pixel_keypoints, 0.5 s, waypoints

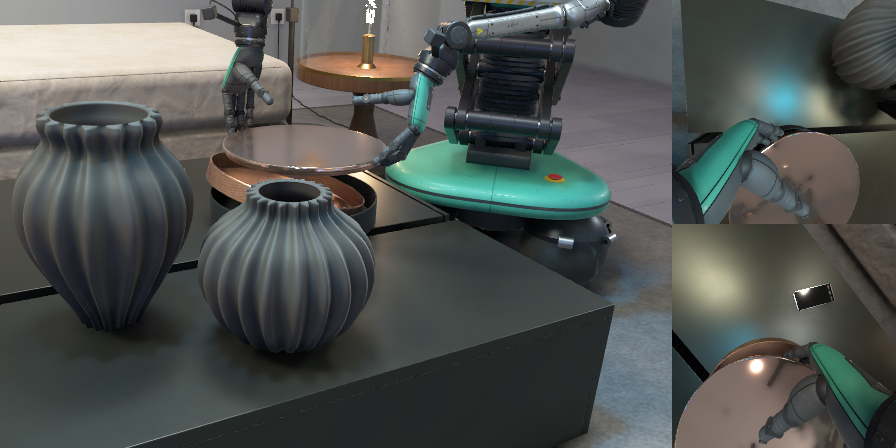R -165 -209 1462, 37 90 -25, -62 44 65, 96, tips 15 -13 123, 23 108 123, 4 124 121, -12 115 119, -28 104 102. L 59 -167 1349, -91 34 25, -33 -94 9, 96, tips 15 12 123, 21 -106 124, 4 -104 126, -13 -105 122, -28 -104 102. Camera 810, 5 -93 -37

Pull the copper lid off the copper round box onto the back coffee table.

R437278455484330459445382455t500499500i498489504m500500499r499487504 L654334483578329473599415476t500500500m499513502r499503501
